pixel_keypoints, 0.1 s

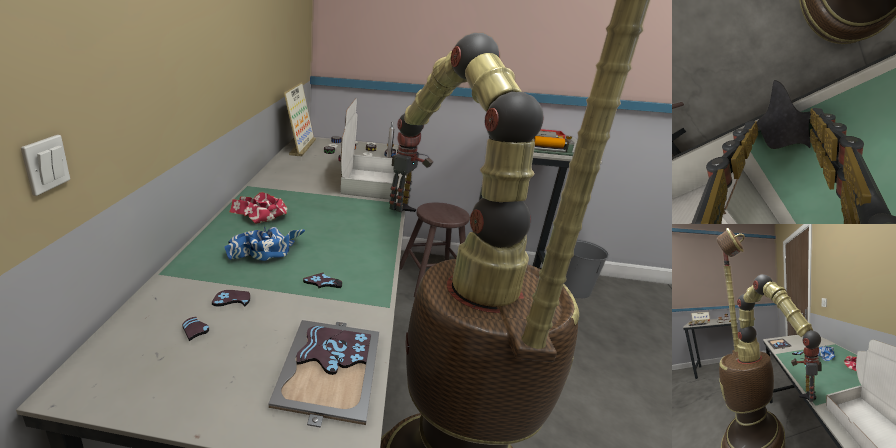R 230 -77 1630, -5 90 43, -55 34 -76, 64. Base. Camera 653, 5 -90 -43

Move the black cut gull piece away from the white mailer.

R568420501568463499559472504
